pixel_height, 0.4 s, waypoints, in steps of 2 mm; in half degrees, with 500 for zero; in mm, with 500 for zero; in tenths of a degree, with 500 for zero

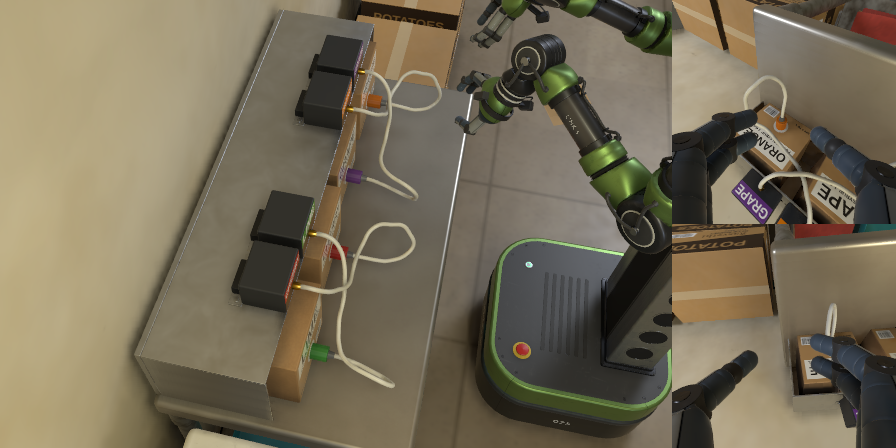R 322 1061 1237, -50 86 10, -21 -1 -98, 48, tips 0 -33 145, 12 32 146, -12 32 146. L 268 1087 1038, -37 72 60, -19 57 -80, 48, tips 0 33 146, 12 -32 146, -12 -32 147. Base. Camera 2000, 0 83 56, 100 0 0

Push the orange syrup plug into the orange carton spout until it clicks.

R480028469500500500501t500500500i500500500m500500500 L468103460491497504501i500500500m500500500 B500500500
